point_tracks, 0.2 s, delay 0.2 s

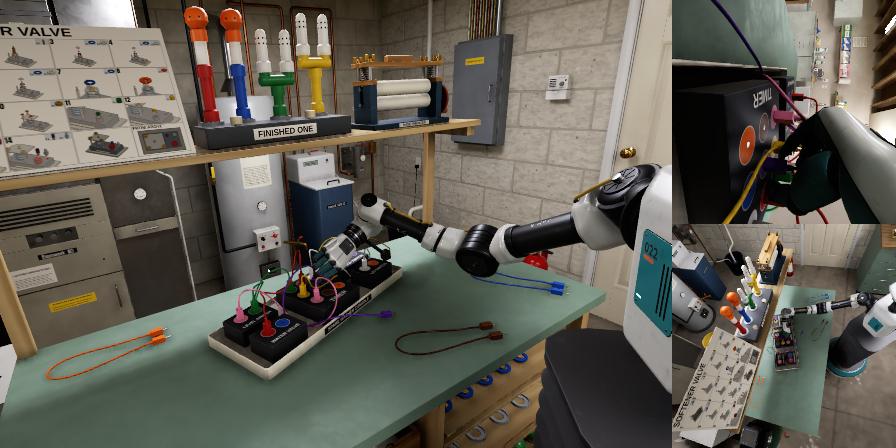R -53 149 1021, -73 64 25, -15 21 -97, 17, tips 15 25 124, 14 71 125, 6 43 73, -10 41 65, -21 39 59. Base. Camera 547, -6 -94 -32
0: (348.3, 250.9, 0.991)
1: (316.8, 276.0, 1.039)
2: (314.0, 280.9, 1.004)
3: (0.015, 0.025, 0.124)
4: (0.014, 0.071, 0.125)
5: (0.006, 0.043, 0.073)
6: (-0.010, 0.041, 0.065)
7: (-0.021, 0.039, 0.059)
base: (0.000, 0.000, 0.000)

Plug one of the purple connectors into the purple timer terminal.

0: (354.4, 245.8, 0.986)
1: (322.4, 271.5, 1.034)
2: (320.0, 276.0, 0.999)
4: (0.015, 0.068, 0.125)
5: (0.006, 0.044, 0.074)
